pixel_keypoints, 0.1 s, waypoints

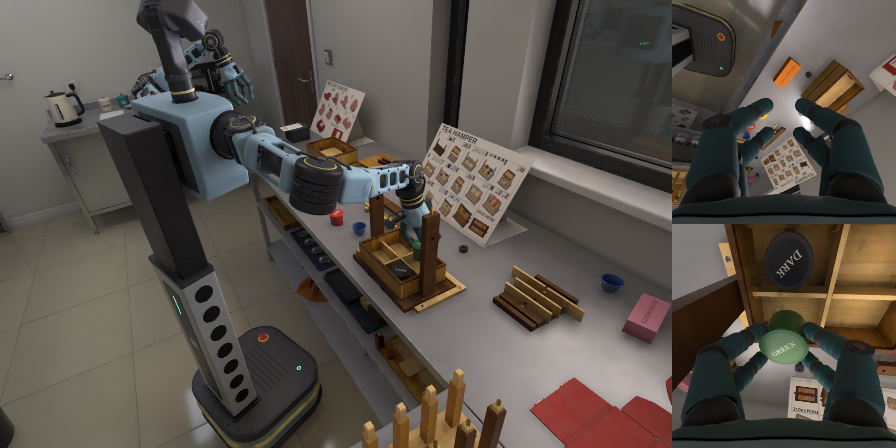R 235 57 1033, 29 82 50, -44 -35 83, 35, tips 18 -25 130, 19 26 130, -19 26 131, -19 -27 130. L -349 -477 1438, 37 76 54, 39 -65 65, 22, tips 19 19 131, 19 -19 131, -19 -19 131, -19 19 131. Base. Camera 753, -9 -84 -54

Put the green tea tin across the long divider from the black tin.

R576478504588536510580528498t500512497i502478492m502478492r502522492 L392267500412308502404317497i500499501m500500499r500501500 B500501500
